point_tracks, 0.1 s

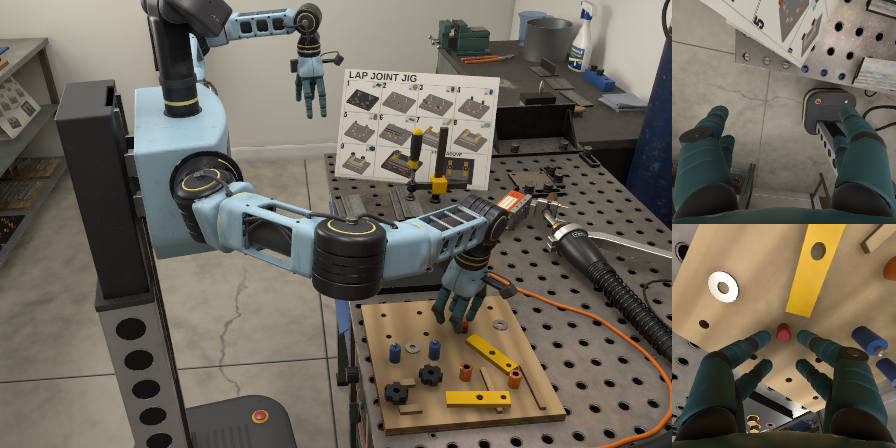R 223 171 1109, -7 81 58, -64 41 -65, 26, tips 18 -21 131, 19 21 131, -19 21 131, -19 -21 131. L -67 -320 1596, 1 85 53, 27 50 -82, 112, tips 19 66 131, 19 -66 131, -19 -66 131, -19 66 131. Base. Camera 777, -1 -85 -53
0: (467.8, 265.5, 1.039)
1: (461.4, 309.1, 1.124)
2: (448.7, 321.8, 1.094)
3: (0.018, -0.021, 0.131)
4: (0.019, 0.021, 0.131)
5: (-0.019, 0.021, 0.131)
6: (-0.019, -0.021, 0.131)
10: (308.2, 58.6, 1.533)
11: (315.8, 112.0, 1.542)
12: (304.1, 95.2, 1.650)
13: (0.019, 0.066, 0.131)
14: (0.019, -0.066, 0.131)
15: (-0.019, -0.066, 0.131)
16: (-0.019, 0.066, 0.131)
base: (0.000, 0.000, 0.000)

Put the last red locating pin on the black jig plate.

0: (467.4, 267.6, 1.041)
1: (459.8, 312.2, 1.123)
2: (449.7, 322.3, 1.099)
3: (0.018, -0.017, 0.132)
4: (0.019, 0.016, 0.131)
5: (-0.019, 0.016, 0.131)
6: (-0.019, -0.015, 0.131)
10: (308.1, 58.6, 1.533)
11: (315.7, 112.0, 1.542)
12: (304.1, 95.2, 1.650)
